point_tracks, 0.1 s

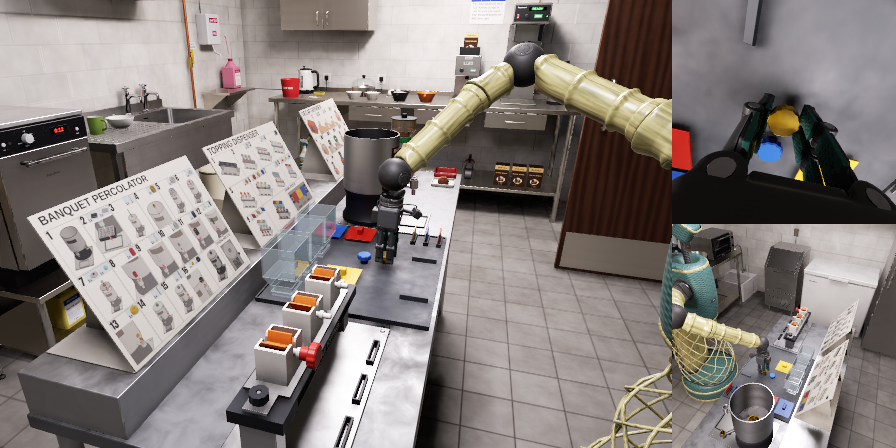R 141 83 1291, -5 92 39, -29 36 -89, 36. Base. Camera 614, 0 -93 -38
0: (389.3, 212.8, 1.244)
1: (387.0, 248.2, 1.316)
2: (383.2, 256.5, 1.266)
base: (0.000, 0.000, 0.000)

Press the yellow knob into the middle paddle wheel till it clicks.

0: (393.4, 213.3, 1.204)
1: (386.1, 249.5, 1.274)
2: (382.7, 256.6, 1.233)
